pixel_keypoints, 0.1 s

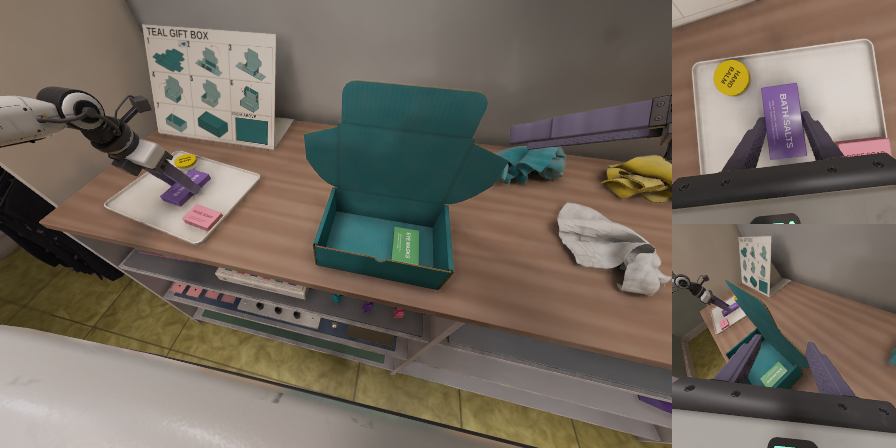R 283 -126 353, -63 -10 77, 78 -11 62, 74. L -402 -103 641, 12 33 93, 93 29 -23, 59. Base. Head 11 52. Camera 462, 0 -62 -78

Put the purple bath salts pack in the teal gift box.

L301386461354434469333424467 B500500500 E501499
